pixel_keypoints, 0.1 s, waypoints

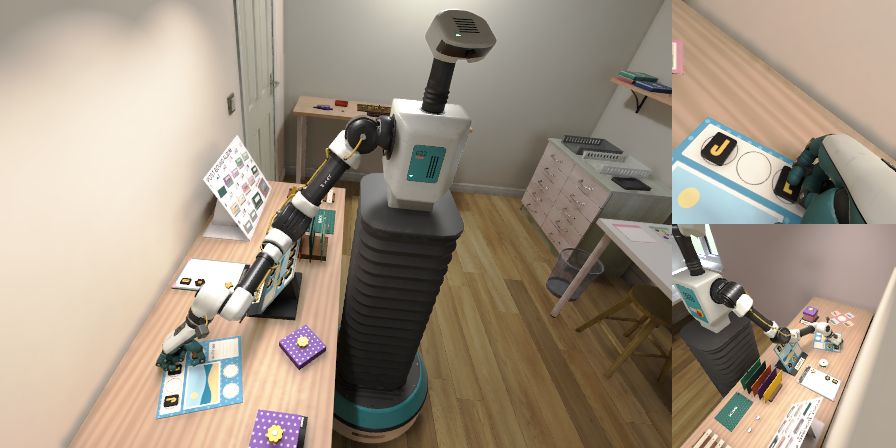R -404 386 918, 5 92 38, -97 14 -21, 22, tips 16 21 106, 17 72 107, 6 44 74, -10 40 65, -21 39 59. Base. Camera 888, 9 -81 -59

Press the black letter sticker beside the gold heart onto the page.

R336647500356698501337704499t501499500i499502502m500499499r500500500l500500499 B500500500
